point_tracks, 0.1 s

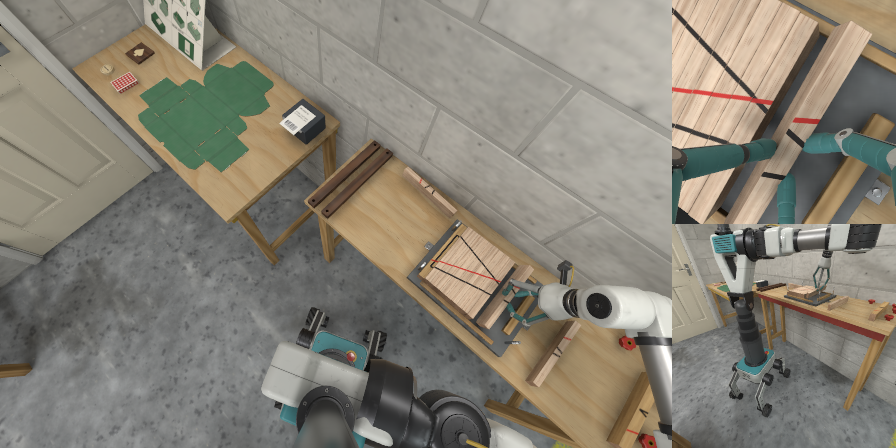R 480 201 867, -13 16 98, 71 70 -2, 24, tips 0 -13 199, 18 12 199, -17 13 200. Base. Head 20 69. Camera 1784, -1 -37 -93
0: (542.8, 299.1, 0.750)
1: (503.0, 290.2, 0.868)
2: (514.6, 301.6, 0.867)
3: (0.000, -0.013, 0.199)
4: (0.018, 0.012, 0.199)
5: (-0.017, 0.013, 0.200)
base: (0.000, 0.000, 0.000)
head: (0.342, 1.197)

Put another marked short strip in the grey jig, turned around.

0: (538.7, 299.9, 0.761)
1: (501.6, 292.4, 0.878)
2: (509.1, 299.9, 0.878)
3: (0.000, 0.018, 0.186)
4: (0.006, -0.012, 0.192)
5: (-0.004, -0.013, 0.192)
